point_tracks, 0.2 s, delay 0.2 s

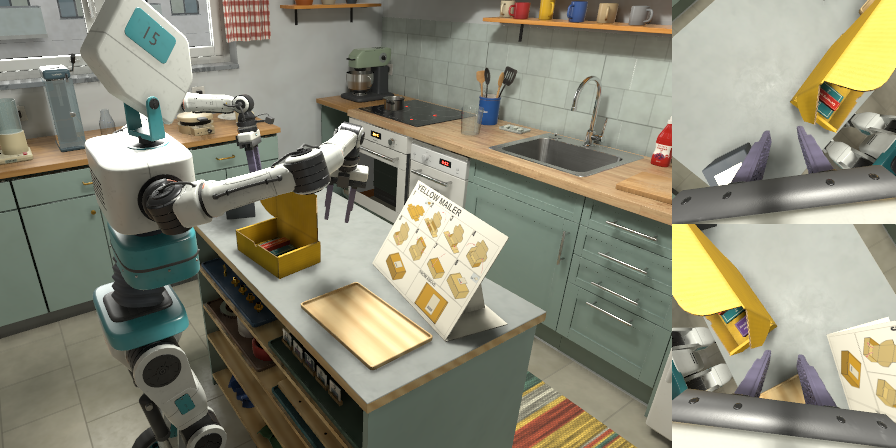R 3 -24 1484, -14 82 56, 99 16 1, 48. L -275 -158 1775, 14 95 28, -8 29 -95, 48. Base. Camera 808, 0 -90 -43
0: (342.0, 179.5, 1.417)
1: (324.7, 213.1, 1.484)
2: (347.6, 216.8, 1.485)
10: (250.0, 143.8, 1.742)
11: (254.2, 179.9, 1.742)
12: (258.7, 175.9, 1.807)
base: (0.000, 0.000, 0.000)

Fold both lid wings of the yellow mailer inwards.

0: (327.7, 177.5, 1.442)
1: (311.3, 212.0, 1.503)
2: (333.9, 213.1, 1.515)
10: (253.9, 147.6, 1.711)
11: (256.0, 184.5, 1.712)
12: (264.6, 180.0, 1.774)
